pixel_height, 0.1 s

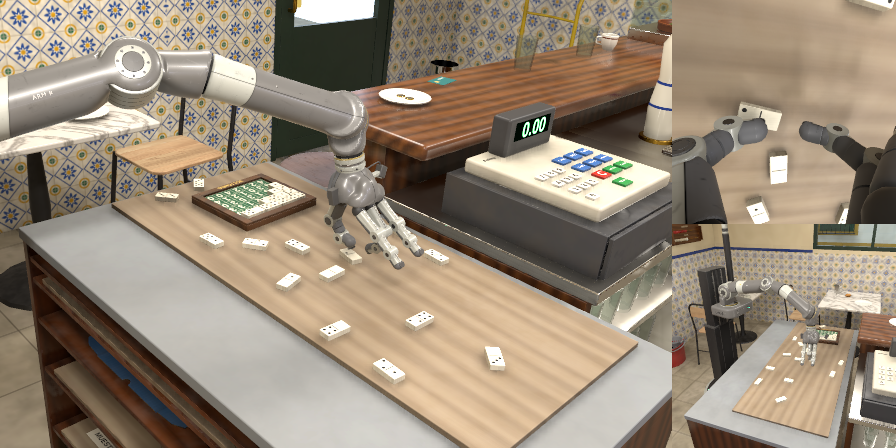R 99 691 1309, 20 98 -4, 71 -17 -69, 32, tips 0 -29 158, 30 124 157, 0 26 160, -30 124 157. Base. Camera 738, 3 44 90, 100 -7 0

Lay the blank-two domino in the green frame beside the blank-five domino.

R358245051495457506499t500500499i500500500m500500500r500500500 B500500500
